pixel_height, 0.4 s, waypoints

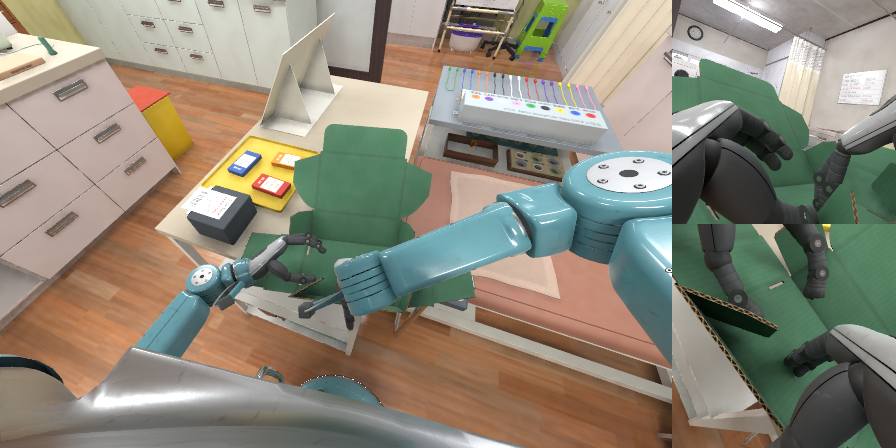R 23 522 183, 4 97 -23, -9 24 97, 96, tips 16 -12 123, 21 106 124, 4 106 125. L -46 493 249, 93 34 -14, -29 46 -84, 50, tips 15 -15 124, 21 -80 126, 4 -80 125. Base. Head 12 54. Camera 553, 0 81 59, 100 0 0

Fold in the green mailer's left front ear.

R346299024496500500500t499500500i500500500m500508499 L290258076515491491501t500502501m500500500 B500500500
